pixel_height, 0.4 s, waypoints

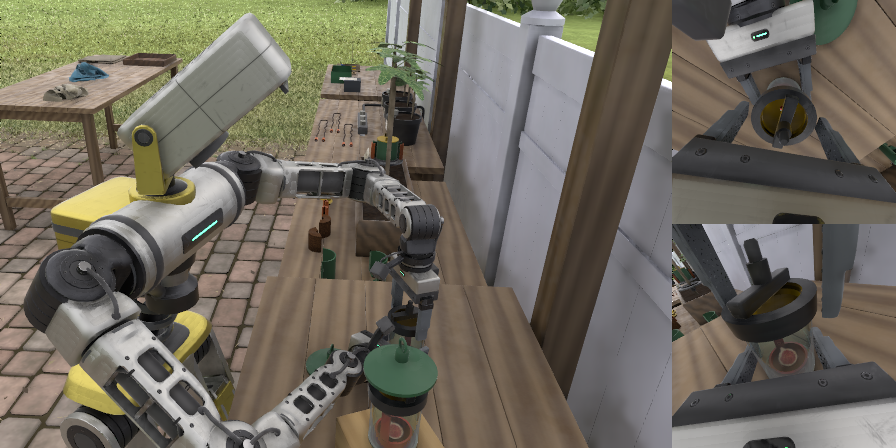R 165 687 862, 65 25 72, 74 0 -67, 71. L 163 623 861, 0 100 0, -35 0 94, 94. Base. Camera 726, 2 44 90, 100 -3 0

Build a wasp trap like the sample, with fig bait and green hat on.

R405343038500500501490 L407317102500425500500 B500500500
